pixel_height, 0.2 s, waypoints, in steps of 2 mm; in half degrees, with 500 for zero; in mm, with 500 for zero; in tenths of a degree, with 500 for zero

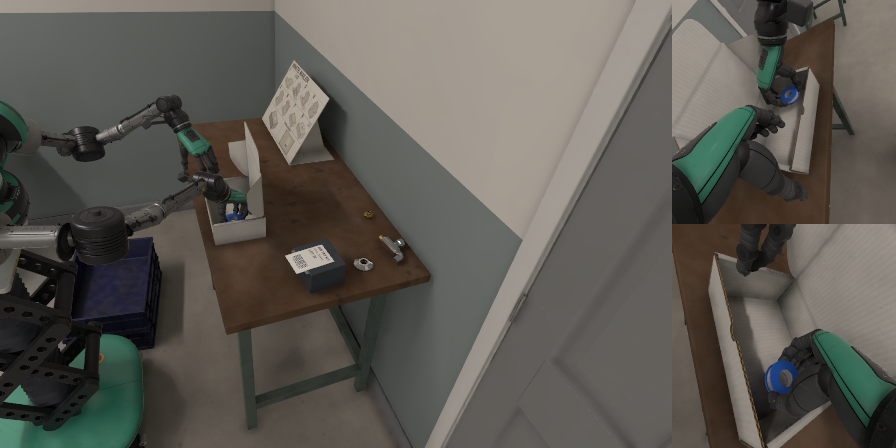R -256 842 1042, 0 100 -2, 42 2 91, 41, tips 15 18 124, 21 73 125, 4 75 125, -12 69 121, -28 90 109. L -385 763 1165, 0 100 -1, -82 0 57, 89, tips 15 5 124, 21 -99 125, 4 -99 125, -13 -100 121, -27 -98 105. Base. Camera 1771, 5 63 78, 100 -8 0

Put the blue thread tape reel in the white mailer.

R231225450500499500485t500512498i500494499m500495499r500498499l500499500 L195172504500501500499t500499501i500500500m500500500r500500500l500499499 B500500500
